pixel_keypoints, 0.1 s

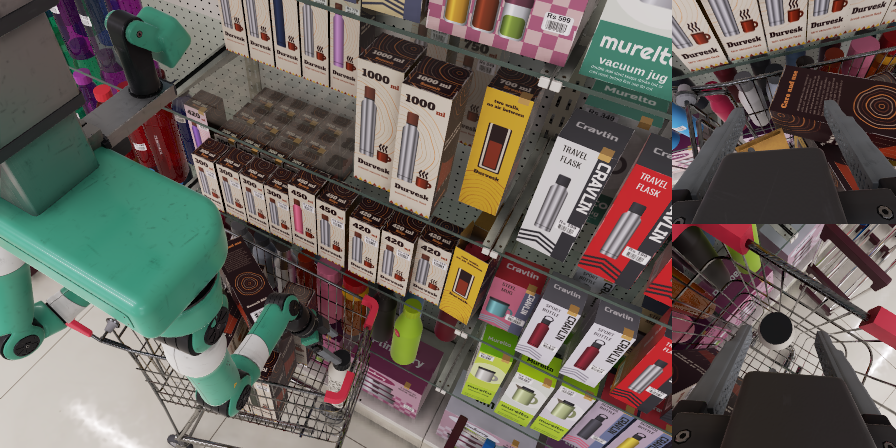R -3 308 1412, 48 51 71, 12 77 -63, 64. L -352 62 1440, 52 -9 85, 76 51 -41, 80. Camera 2132, 0 -63 -77

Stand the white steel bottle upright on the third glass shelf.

R479666534500669531505713533 L326544500
